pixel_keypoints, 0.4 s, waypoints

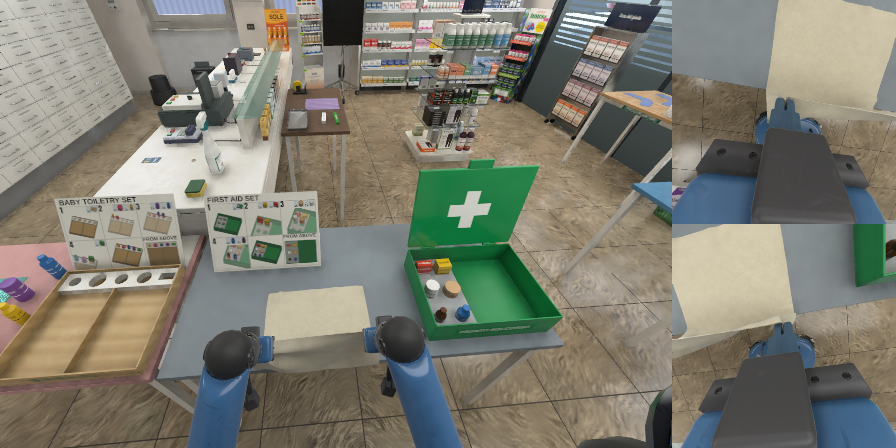R 106 285 672, -4 39 92, 100 -5 6, 2. L -184 302 656, -3 38 92, 100 -6 6, 2. Base. Camera 1649, 0 -73 -68

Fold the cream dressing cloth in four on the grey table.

R551669501539670501544668501 L410687501426683500420684501 B500500500
